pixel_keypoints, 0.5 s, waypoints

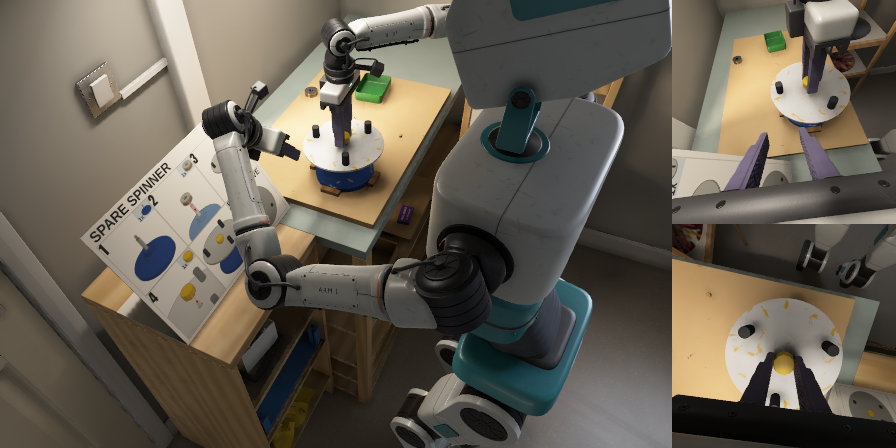R 17 -212 1267, 5 67 74, -38 70 -60, 33. L -118 -164 1172, 32 7 94, 90 30 -33, 50. Base. Camera 1783, -5 -67 -74

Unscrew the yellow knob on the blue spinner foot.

R504307500505357504508382496 L423372500461396500434384500 B500500500
